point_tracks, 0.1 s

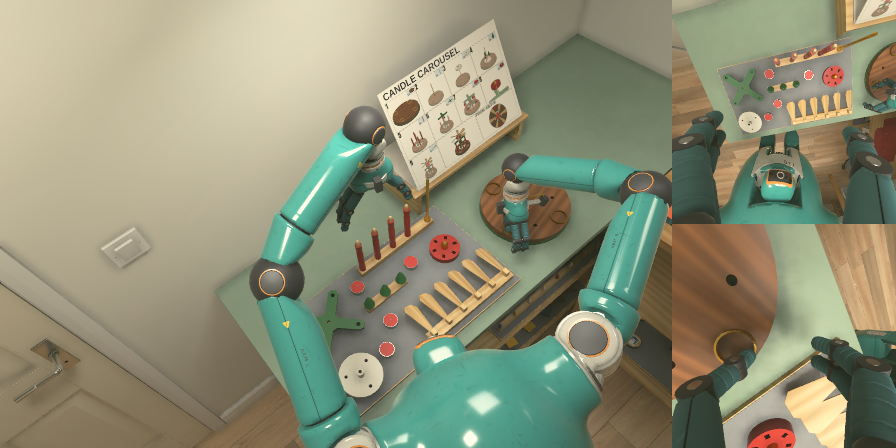R 477 37 1400, 19 73 66, 10 66 -75, 61, tips 0 -40 146, 12 38 147, -12 38 147. L 81 -33 1073, 14 56 82, 92 -39 11, 126, tips 0 75 145, 12 -74 147, -12 -74 147. Base. Camera 1286, -14 -56 -82
0: (514.2, 203.1, 1.321)
1: (507.1, 226.7, 1.430)
2: (517.7, 247.0, 1.370)
3: (0.000, -0.040, 0.146)
4: (0.012, 0.038, 0.147)
5: (-0.012, 0.038, 0.147)
10: (369.1, 169.5, 0.975)
11: (406.0, 193.3, 1.081)
12: (341.7, 220.5, 1.065)
13: (0.000, 0.075, 0.145)
14: (0.012, -0.074, 0.147)
15: (-0.012, -0.074, 0.147)
base: (0.000, 0.000, 0.000)

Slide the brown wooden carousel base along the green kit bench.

0: (509.0, 211.0, 1.312)
1: (503.4, 237.0, 1.413)
2: (511.7, 252.9, 1.366)
3: (0.000, -0.031, 0.145)
10: (368.8, 169.7, 0.975)
11: (405.7, 193.5, 1.081)
12: (341.5, 220.7, 1.065)
